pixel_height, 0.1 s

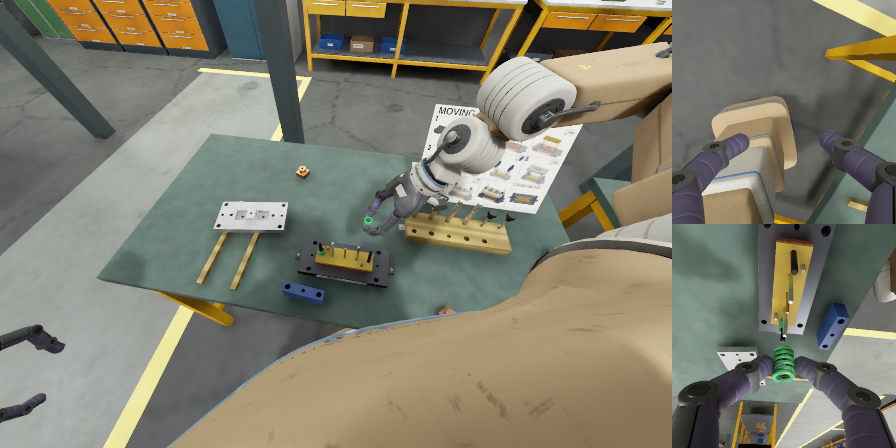R 73 410 283, -50 87 5, -10 0 -100, 14, tips 0 -16 146, 0 15 147. L -492 460 6, 1 100 0, -25 1 97, 58, tips 0 38 145, 0 -37 146. Base. Head -24 56. Camera 632, 0 83 56, 100 0 0

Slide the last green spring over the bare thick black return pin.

R368220222500500500486t500503499i500496499 L043372171500500500500t500500500i500500500 B499508468
